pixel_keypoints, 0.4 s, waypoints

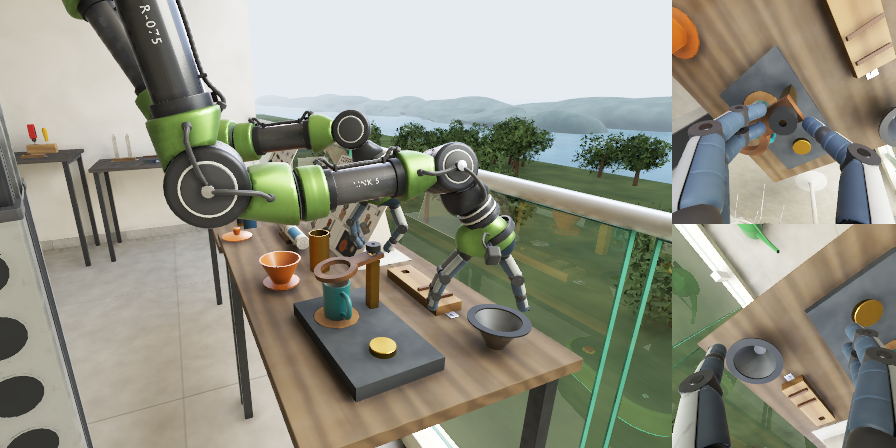R 238 130 660, 1 95 32, -99 -3 10, 126, tips 0 -75 146, 12 74 146, -12 74 146. L 80 39 817, -9 94 34, 96 18 -24, 40, tips 0 29 145, 12 -28 147, -12 -27 146. Base. Camera 471, -1 -95 -31

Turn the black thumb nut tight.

R647514501684616501595610501t500501500i500500500m500499500 L544444499550530501525523498t500497500i500505499m500505500 B499500500
